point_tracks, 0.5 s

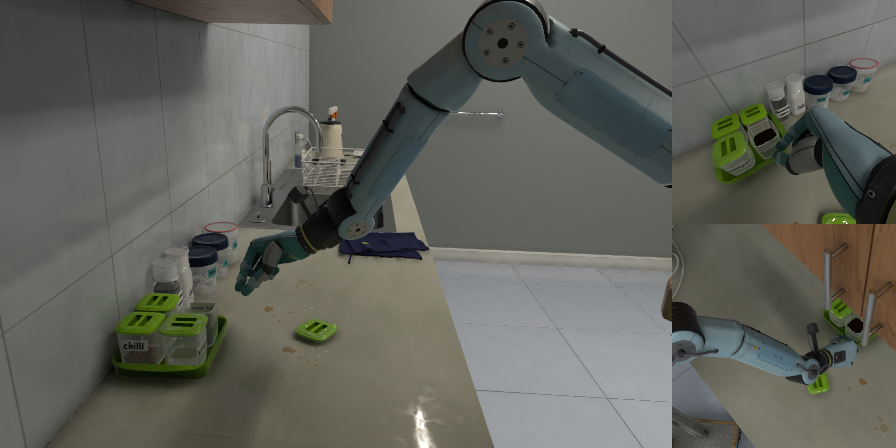R -169 113 892, -53 81 -25, -69 -24 68, 0, tips 15 36 124, 17 50 125, 6 44 74, -10 40 66, -22 39 59. Camera 489, 2 -95 -30
0: (279.1, 231.3, 0.922)
1: (245.4, 286.7, 0.885)
2: (239.2, 283.2, 0.899)
3: (0.015, 0.036, 0.124)
4: (0.017, 0.050, 0.125)
5: (0.006, 0.044, 0.074)
6: (-0.010, 0.040, 0.066)
7: (-0.022, 0.039, 0.059)

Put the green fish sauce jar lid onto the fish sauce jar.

0: (327.6, 241.5, 0.924)
1: (291.7, 296.1, 0.890)
2: (281.6, 286.5, 0.928)
3: (0.015, 0.017, 0.124)
4: (0.015, 0.076, 0.125)
7: (-0.021, 0.039, 0.059)
